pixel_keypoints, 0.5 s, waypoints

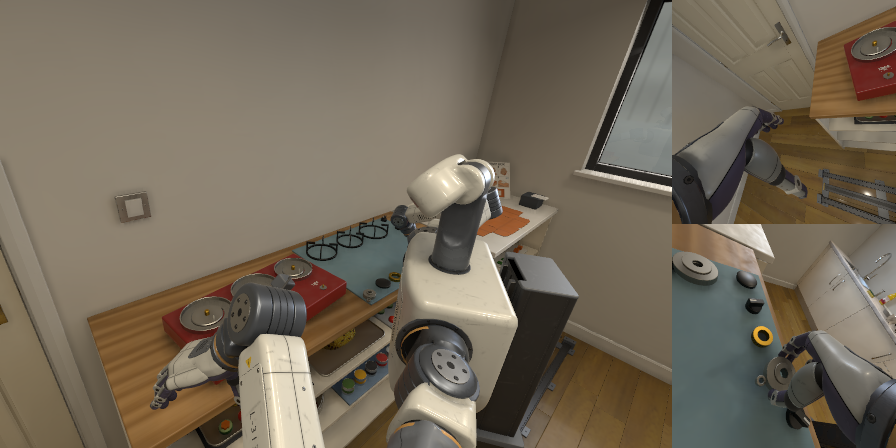R 350 146 1408, -7 90 42, 100 6 2, 51, tips 15 13 124, 24 79 125, 6 80 125, -10 41 61, -21 40 56. L -191 263 503, -6 90 42, 97 15 -18, 96, tips 15 12 123, 21 -106 124, 4 -106 125, -13 -107 122, -28 -104 102. Base. Camera 754, 6 -90 -42

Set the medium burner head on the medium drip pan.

R570500458559540454571538466t501516498i499492499m500491498r500501496l500501497 L366667499
